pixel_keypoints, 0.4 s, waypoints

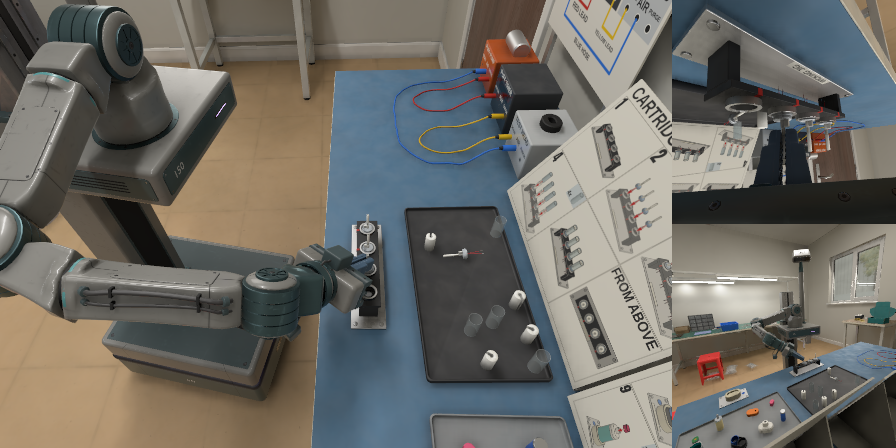R 47 65 699, 58 -15 80, -76 -47 46, 3. Base. Camera 652, -4 -65 -76

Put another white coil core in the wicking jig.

R484586505531563506522554503 B500500500
